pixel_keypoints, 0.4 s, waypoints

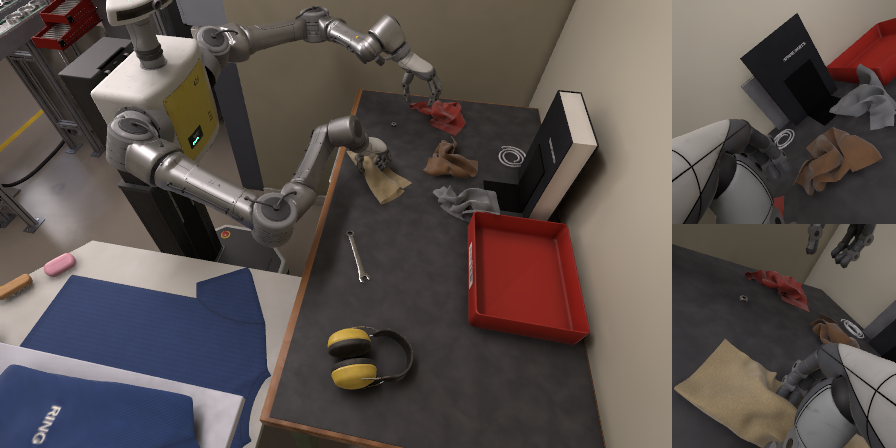R 111 -191 1274, -3 57 82, 89 -35 28, 46, tips 14 20 134, 24 82 135, 7 82 135, -11 80 131. L 269 -399 1245, 14 65 74, -92 -19 33, 54, tips 13 -16 134, 25 -86 135, 7 -86 135, -11 -86 132. Base. Camera 1820, -1 -62 -78

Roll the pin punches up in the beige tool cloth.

R536365515525410514537401514t501508499i501496500m500499500r500500501 L583261500570313501595315499t500500500i500501500m500501500r500501500 B500500500
